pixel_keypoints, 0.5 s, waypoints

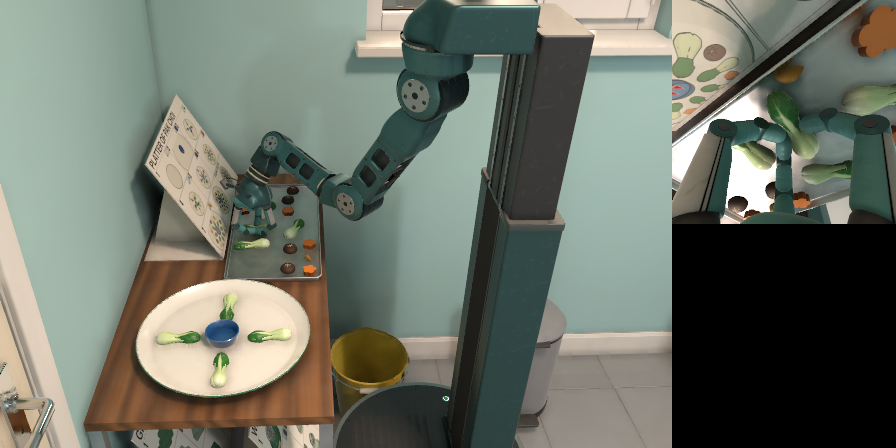R -206 25 1689, -1 84 54, 88 -25 40, 13, tips 0 -7 135, 25 15 137, -7 4 136. Base. Camera 935, 1 -84 -54

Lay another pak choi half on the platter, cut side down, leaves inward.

R416423481415486483423483481t500502499i493496497m505497496 B500500501
